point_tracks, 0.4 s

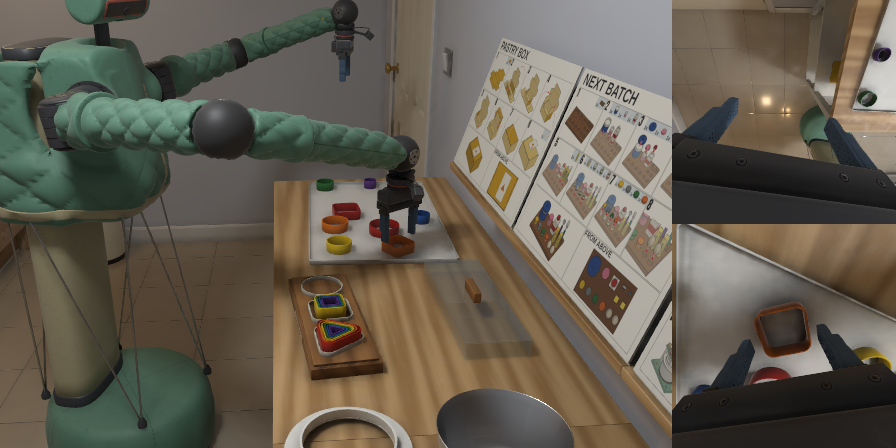R 157 23 1675, 0 93 37, -79 23 -56, 80. L 31 -518 2307, 0 93 38, -14 37 -92, 110. Base. Camera 704, 0 -93 -38
0: (399.0, 187.1, 1.630)
1: (411.9, 227.5, 1.703)
2: (382.5, 237.0, 1.646)
10: (344.1, 38.3, 2.261)
11: (341.3, 77.1, 2.247)
12: (346.2, 70.9, 2.366)
base: (0.000, 0.000, 0.000)

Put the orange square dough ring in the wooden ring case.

0: (398.9, 194.2, 1.635)
1: (411.7, 234.2, 1.708)
2: (382.4, 243.8, 1.651)
10: (344.1, 38.3, 2.261)
11: (341.4, 77.2, 2.247)
12: (346.2, 70.9, 2.366)
